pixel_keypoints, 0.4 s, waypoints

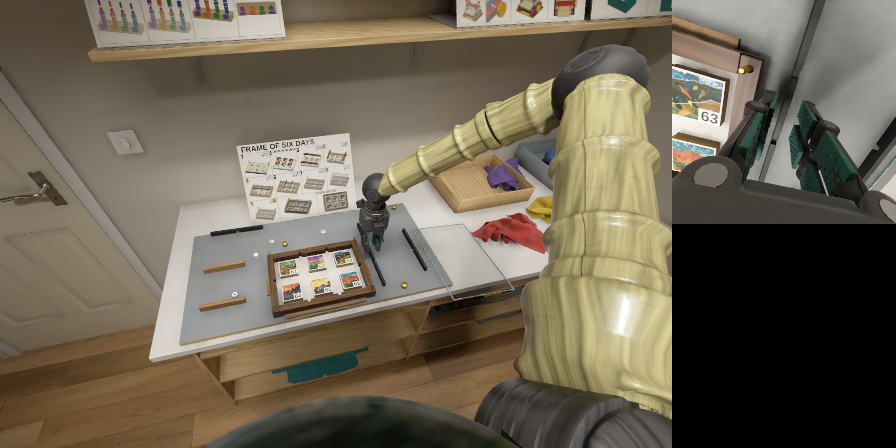R 117 66 987, 0 72 69, 97 -17 18, 26. Base. Head -24 44. Camera 1651, 0 -72 -70

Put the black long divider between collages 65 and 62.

R537497516528536516538533514 B500500500 E501500
